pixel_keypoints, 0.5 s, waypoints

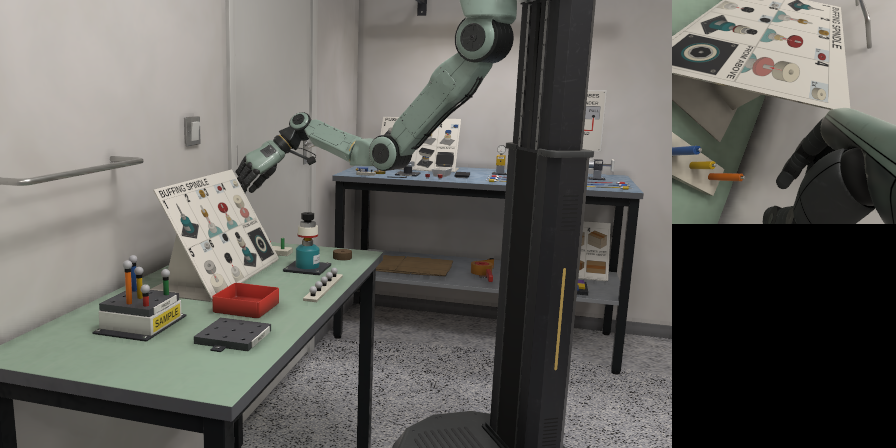R -277 -110 2120, -51 71 48, -55 16 -82, 11, tips 19 35 149, 21 77 150, 8 53 90, -14 48 80. Base. Camera 523, 2 -98 -21

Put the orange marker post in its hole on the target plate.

R415433503399473501395474504t500500500i500500500r500500501 B500500500
